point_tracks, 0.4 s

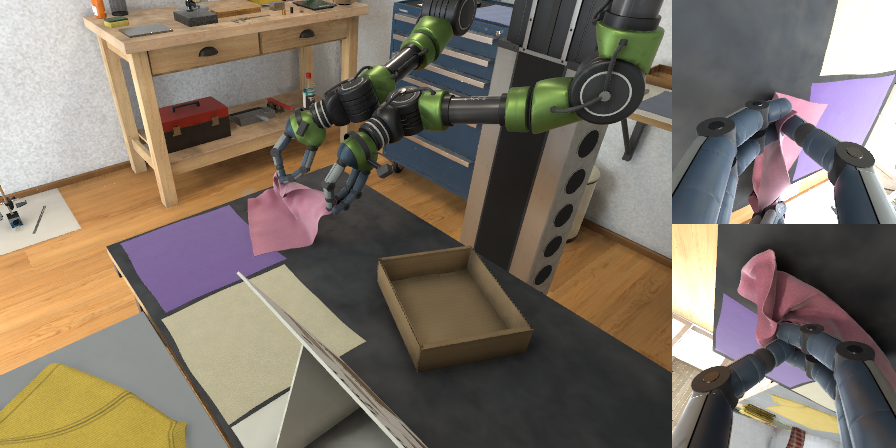R -118 -108 1065, -47 84 25, 86 50 -7, 0, tips 0 0 142, 12 3 145, -12 7 146. L -6 -40 957, -44 85 29, -68 -10 -73, 0, tips 0 3 145, 12 -3 146, -12 -6 148. Base. Camera 617, 1 -82 -58
0: (306.7, 126.3, 1.035)
1: (278.2, 172.4, 1.066)
2: (285.8, 176.9, 1.064)
3: (0.000, 0.000, 0.142)
4: (0.012, 0.003, 0.145)
5: (-0.012, 0.007, 0.146)
10: (359.2, 149.6, 0.922)
11: (328.4, 202.5, 0.950)
12: (335.3, 203.8, 0.965)
13: (0.000, 0.003, 0.145)
14: (0.012, -0.003, 0.146)
15: (-0.012, -0.006, 0.148)
base: (0.000, 0.000, 0.000)

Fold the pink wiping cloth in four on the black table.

0: (317.7, 132.1, 1.054)
1: (291.3, 177.8, 1.090)
2: (298.7, 182.0, 1.087)
3: (0.000, 0.002, 0.141)
4: (0.012, -0.002, 0.143)
5: (-0.012, -0.001, 0.143)
10: (372.3, 157.8, 0.950)
11: (343.2, 209.7, 0.977)
12: (349.7, 210.9, 0.992)
13: (0.000, -0.016, 0.134)
14: (0.012, 0.013, 0.138)
15: (-0.012, 0.013, 0.139)
